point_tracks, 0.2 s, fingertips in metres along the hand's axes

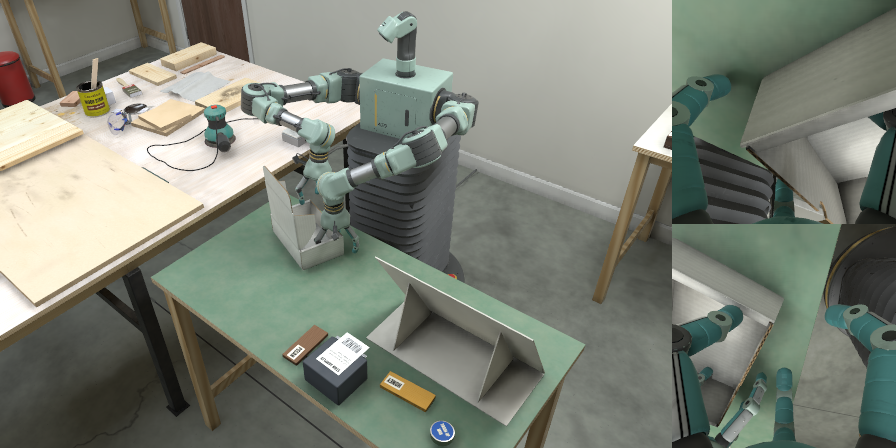R -67 -86 1984, -7 82 57, 90 -19 40, 82, tips 0 -49 146, 43 25 147, -42 25 146. L 6 62 1889, 7 73 68, -86 39 -32, 105, tips 0 62 147, 52 -30 147, -52 -30 147. Base. Camera 1236, -4 -79 -62
0: (317.1, 165.9, 1.916)
1: (301.0, 200.0, 1.964)
2: (328.7, 194.7, 2.004)
3 thumb: (0.000, -0.049, 0.146)
4 index: (0.043, 0.025, 0.147)
5 middle: (-0.042, 0.025, 0.146)
10: (334.0, 214.5, 1.808)
11: (319.8, 250.3, 1.869)
12: (353.6, 234.5, 1.909)
13 thumb: (0.000, 0.062, 0.147)
14 index: (0.052, -0.030, 0.147)
15 middle: (-0.052, -0.030, 0.147)
base: (0.000, 0.000, 0.000)

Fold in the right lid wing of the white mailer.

0: (314.2, 170.2, 1.922)
1: (300.7, 204.4, 1.975)
2: (327.8, 197.2, 2.012)
3 thumb: (0.000, -0.048, 0.148)
10: (333.4, 219.1, 1.815)
11: (324.2, 253.2, 1.885)
12: (353.3, 237.5, 1.914)
13 thumb: (0.000, 0.055, 0.148)
